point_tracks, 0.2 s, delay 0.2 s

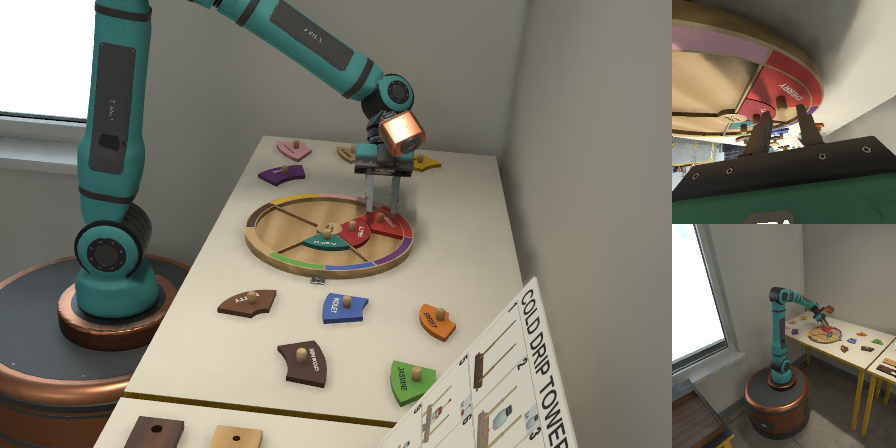R 86 -30 1497, -7 96 -26, 100 7 0, 34. Base. Camera 687, 6 -89 -45
0: (383.6, 147.9, 1.528)
1: (366.0, 206.3, 1.497)
2: (394.7, 208.3, 1.497)
base: (0.000, 0.000, 0.000)

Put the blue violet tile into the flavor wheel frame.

0: (377.7, 141.1, 1.443)
1: (358.9, 202.9, 1.411)
2: (389.3, 205.0, 1.411)
